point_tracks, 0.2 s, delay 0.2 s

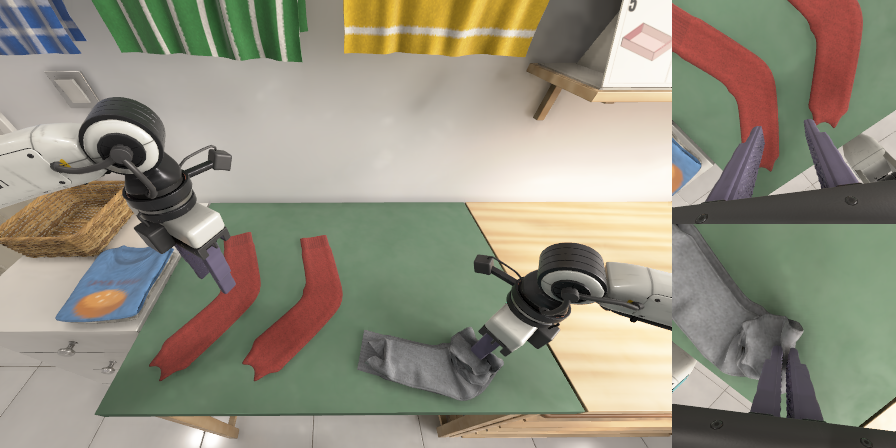R 292 250 492, -3 72 69, 83 -37 42, 6. L -214 93 433, -1 71 71, 87 35 -34, 49. Base. Head 0 45. Camera 1342, 0 -71 -71
0: (512.1, 320.5, 0.410)
1: (476.9, 351.3, 0.487)
2: (484.5, 343.7, 0.498)
10: (184.7, 229.2, 0.348)
11: (228.0, 284.6, 0.421)
12: (200.4, 267.8, 0.445)
base: (0.000, 0.000, 0.000)
head: (-0.001, 0.783)

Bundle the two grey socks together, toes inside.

0: (501.3, 319.6, 0.385)
1: (469.9, 347.6, 0.469)
2: (479.5, 341.6, 0.475)
10: (184.8, 229.2, 0.348)
11: (228.1, 284.6, 0.421)
12: (200.4, 267.8, 0.445)
head: (-0.003, 0.781)
